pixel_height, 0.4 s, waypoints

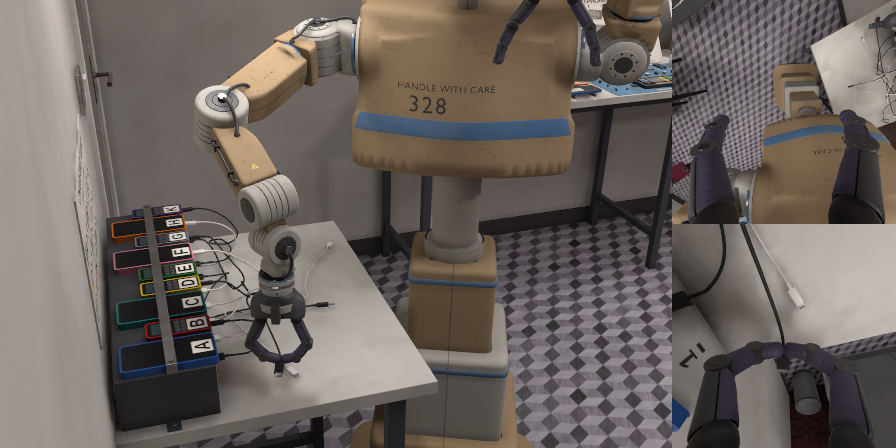R -109 813 1110, 0 100 -3, 100 0 -4, 0, tips 0 -8 130, 0 7 131. L 328 311 1219, 0 100 0, -99 0 15, 126, tips 0 75 146, 0 -74 147. Base. Camera 870, -1 44 90, 100 2 0

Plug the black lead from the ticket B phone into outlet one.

R279366055500504500500t500504498i500494497 L546056559500500500500 B500500500
